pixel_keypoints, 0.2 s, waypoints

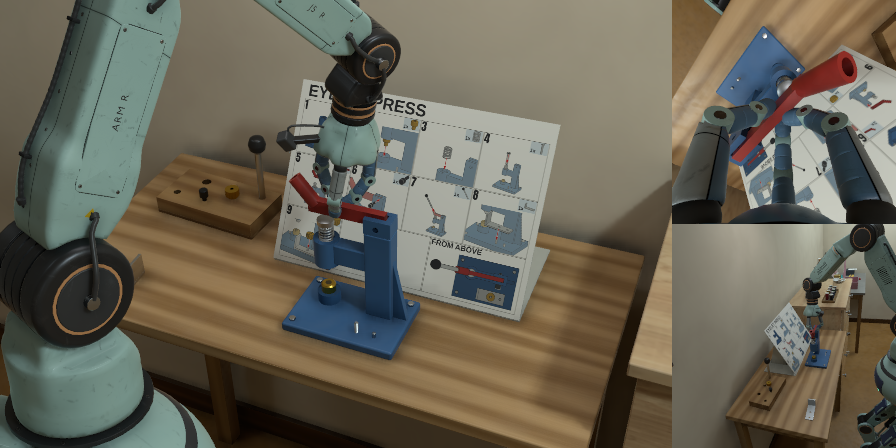R 3 -32 1353, -13 77 63, 20 -60 77, 5, tips 0 -18 146, 2 5 142, -8 3 146. Base. Camera 1748, -4 -81 -59

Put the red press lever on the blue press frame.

R512367501499478500504461503t501524486i489482487m515488489 B500500500
